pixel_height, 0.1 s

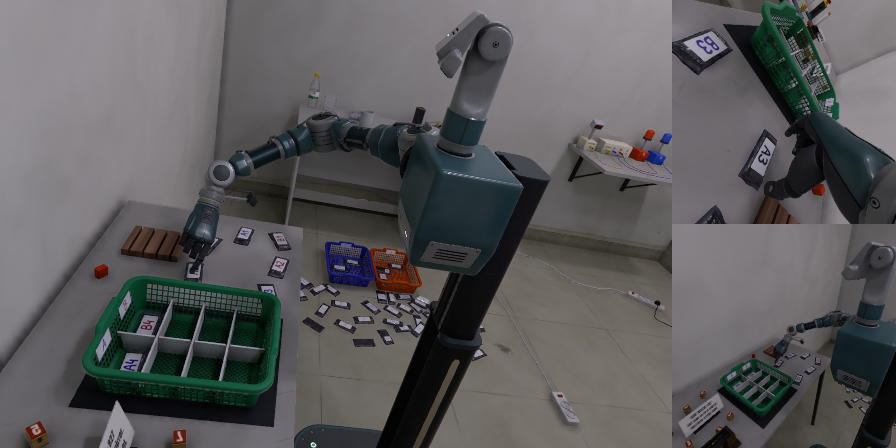R -217 730 982, -30 95 -6, 19 0 -98, 53, tips 15 0 124, 15 94 125, 7 43 74, -10 41 66, -21 39 60. Base. Camera 784, 10 49 87, 98 -21 0

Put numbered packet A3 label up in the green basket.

R194259047500500500512t500490499i500510500m500500500r500500500l500500500 B500500500
